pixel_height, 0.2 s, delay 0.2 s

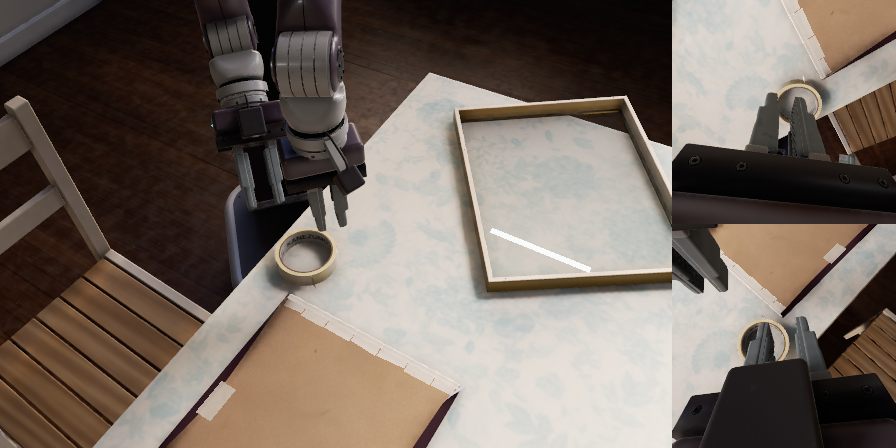R -151 617 596, 15 67 -73, -95 -10 -29, 26. L -60 606 546, 1 100 -4, -98 0 -22, 16. Camera 755, -7 75 66, 100 9 0

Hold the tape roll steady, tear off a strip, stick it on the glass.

R266209113500500500500 L331227125
